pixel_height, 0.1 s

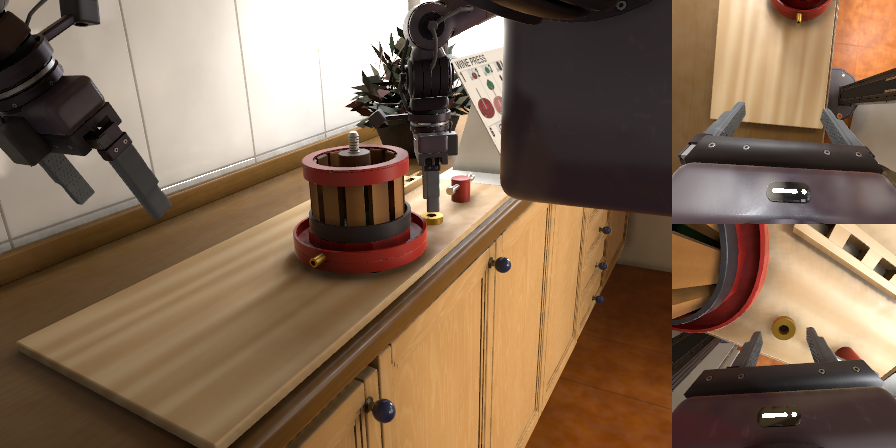R 143 303 914, 0 100 0, 6 0 100, 64. L -224 142 505, 25 89 37, 83 0 -55, 110. Base. Camera 360, -3 35 94, 100 7 0

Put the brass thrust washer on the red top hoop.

R431209036500500500467 L114195218500500500500 B500500500
